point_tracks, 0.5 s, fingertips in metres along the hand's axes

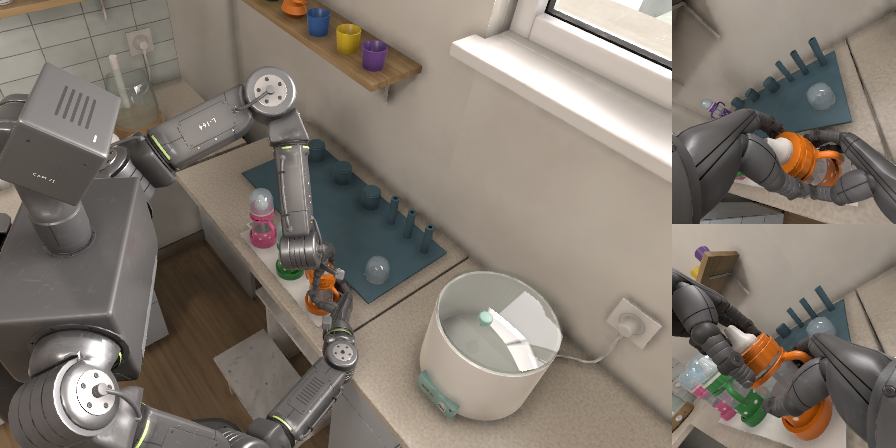R -32 146 1188, -64 -47 60, 76 -43 48, 51, tips 13 8 105, 18 72 105, 3 72 105, -10 72 102, -23 69 92. L -31 111 1153, -5 70 72, -33 67 -67, 67, tips 13 1 105, 20 -79 106, 5 -79 105, -8 -33 55, -18 -33 50. Base. Camera 1028, 5 -69 -72
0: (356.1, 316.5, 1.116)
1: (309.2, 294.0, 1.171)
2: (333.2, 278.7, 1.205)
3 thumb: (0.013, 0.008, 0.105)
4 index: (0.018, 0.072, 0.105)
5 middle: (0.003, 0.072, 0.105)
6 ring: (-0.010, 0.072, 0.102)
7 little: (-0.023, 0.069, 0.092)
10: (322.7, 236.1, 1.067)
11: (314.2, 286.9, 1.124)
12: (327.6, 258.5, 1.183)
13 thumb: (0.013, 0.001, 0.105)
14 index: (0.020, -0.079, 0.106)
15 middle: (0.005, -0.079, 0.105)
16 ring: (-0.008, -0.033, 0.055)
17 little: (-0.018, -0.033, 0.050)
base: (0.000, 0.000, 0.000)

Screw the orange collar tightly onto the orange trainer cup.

0: (356.1, 316.4, 1.116)
1: (311.8, 292.3, 1.174)
2: (330.7, 280.3, 1.201)
3 thumb: (0.014, 0.034, 0.100)
4 index: (0.017, 0.058, 0.104)
5 middle: (0.004, 0.064, 0.104)
6 ring: (-0.009, 0.069, 0.101)
7 little: (-0.023, 0.070, 0.092)
10: (323.1, 236.0, 1.067)
11: (315.0, 285.0, 1.128)
12: (327.2, 259.9, 1.179)
13 thumb: (0.013, -0.006, 0.105)
14 index: (0.020, -0.072, 0.106)
15 middle: (0.006, -0.071, 0.105)
